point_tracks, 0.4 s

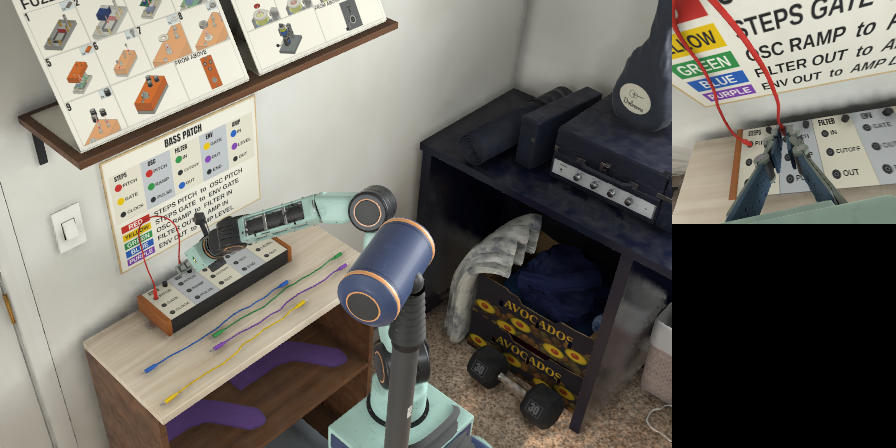R -395 111 2127, -54 30 78, 63 -47 62, 9. Base. Camera 1532, 1 -78 -62
0: (202.6, 252.9, 2.033)
1: (179.4, 268.4, 2.118)
2: (187.7, 262.8, 2.136)
base: (0.000, 0.000, 0.000)

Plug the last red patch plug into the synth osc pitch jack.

0: (201.7, 258.0, 2.041)
1: (179.5, 272.4, 2.129)
2: (185.2, 268.6, 2.141)
